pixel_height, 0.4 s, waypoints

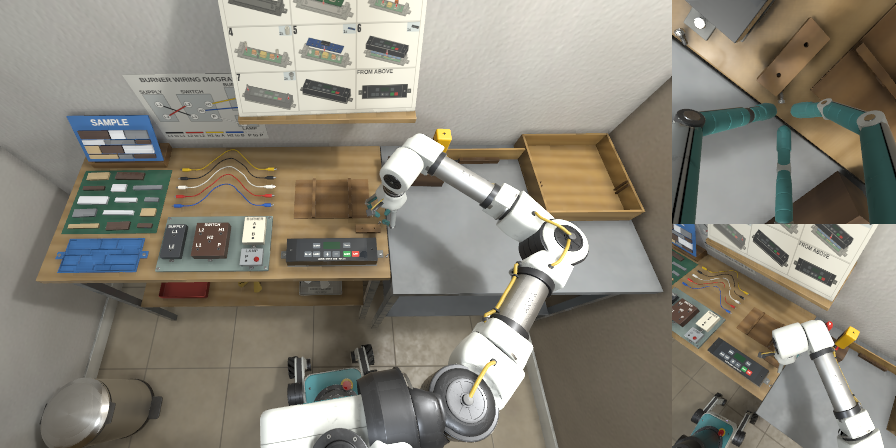R 144 916 471, -1 99 11, -23 -11 97, 17, tips 0 -15 199, 13 7 200, -13 8 199. Camera 954, 0 90 44, 100 0 0

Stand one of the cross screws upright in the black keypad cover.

R381219009489488498501t500500500i500500500m499501500
